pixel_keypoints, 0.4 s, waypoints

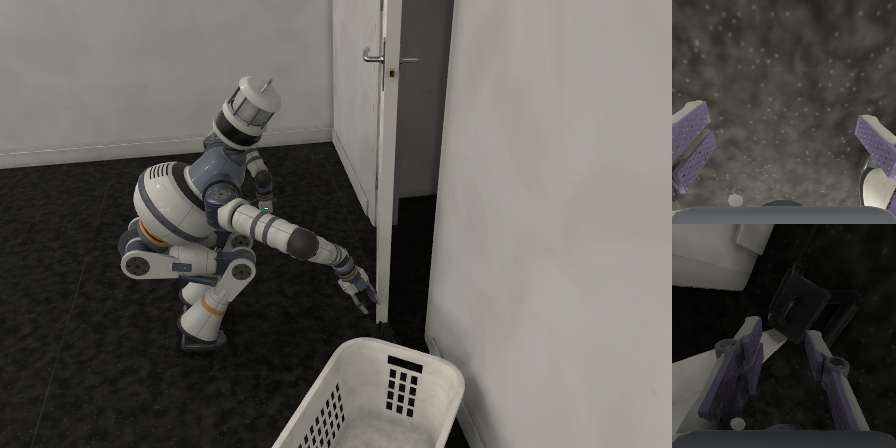R 112 269 2043, 46 71 53, -69 66 -29, 40. L -285 20 2507, 1 86 52, 18 51 -84, 120. Camera 1533, -1 -85 -52

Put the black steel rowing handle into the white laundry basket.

R525604518549632512533644523 L429468500
